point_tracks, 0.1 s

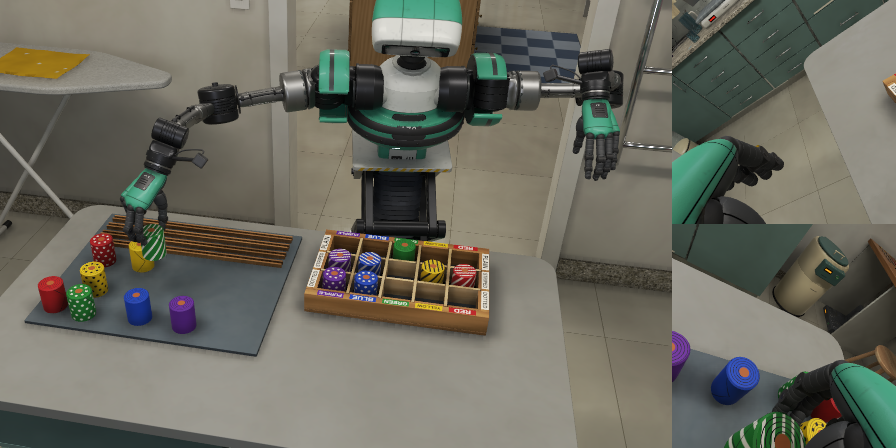R -407 19 1575, -3 83 55, -55 45 -71, 46, tips 15 14 124, 23 75 125, 6 74 125, -10 41 58, -22 41 53. L 559 -141 1621, -2 83 55, 0 -55 83, 96, tips 15 12 123, 21 -106 124, 4 -106 125, -13 -107 122, -28 -104 102. Base. Camera 1057, 2 -83 -55
0: (142.8, 184.3, 1.509)
1: (160.2, 224.7, 1.598)
2: (138.3, 238.5, 1.552)
3: (0.015, 0.014, 0.124)
4: (0.023, 0.075, 0.125)
5: (0.006, 0.074, 0.125)
6: (-0.010, 0.041, 0.058)
7: (-0.022, 0.041, 0.053)
10: (594.5, 111.4, 1.555)
11: (575.6, 148.3, 1.669)
12: (590.3, 173.0, 1.573)
13: (0.015, 0.012, 0.123)
14: (0.021, -0.106, 0.124)
15: (0.004, -0.106, 0.125)
16: (-0.013, -0.107, 0.122)
17: (-0.028, -0.104, 0.102)
base: (0.000, 0.000, 0.000)

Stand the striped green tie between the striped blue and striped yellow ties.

0: (169.5, 184.6, 1.511)
1: (182.6, 225.9, 1.597)
2: (168.0, 237.5, 1.559)
3: (0.016, 0.028, 0.123)
4: (0.023, 0.068, 0.124)
5: (0.006, 0.067, 0.123)
6: (-0.010, 0.042, 0.056)
7: (-0.022, 0.042, 0.051)
10: (594.5, 111.4, 1.554)
11: (575.6, 148.4, 1.669)
12: (590.3, 173.1, 1.572)
